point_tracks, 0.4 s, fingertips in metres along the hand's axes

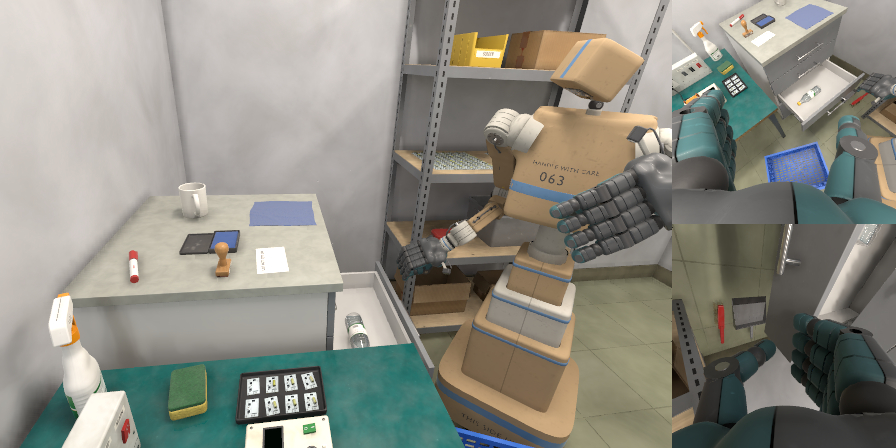R 293 187 1435, -70 57 42, -70 -43 -57, 23, tips 0 -26 180, 43 23 184, 14 23 184, -14 23 184, -43 23 184. L 454 -8 679, -77 38 51, 46 -22 86, 156, tips 0 97 180, 43 -93 183, 14 -93 183, -14 -93 183, -43 -93 183. Camera 1362, 4 -91 -42
0: (430.7, 252.9, 1.384)
1: (409.8, 270.6, 1.448)
2: (403.7, 266.8, 1.423)
3 thumb: (0.000, -0.026, 0.180)
4 index: (0.043, 0.023, 0.184)
5 middle: (0.014, 0.023, 0.184)
6 ring: (-0.014, 0.023, 0.184)
7 little: (-0.043, 0.023, 0.184)
10: (645.6, 192.3, 0.618)
11: (565.3, 210.5, 0.755)
12: (575.5, 229.6, 0.604)
13 thumb: (0.000, 0.097, 0.180)
14 index: (0.043, -0.093, 0.183)
15 middle: (0.014, -0.093, 0.183)
16 ring: (-0.014, -0.093, 0.183)
17 little: (-0.043, -0.093, 0.183)

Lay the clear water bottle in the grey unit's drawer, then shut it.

0: (425.8, 270.6, 1.419)
1: (404.2, 286.4, 1.479)
2: (398.6, 282.8, 1.453)
4 index: (0.043, 0.024, 0.184)
5 middle: (0.014, 0.024, 0.184)
6 ring: (-0.014, 0.024, 0.184)
7 little: (-0.043, 0.024, 0.184)
10: (645.0, 192.7, 0.618)
11: (564.8, 210.8, 0.755)
12: (575.0, 229.9, 0.603)
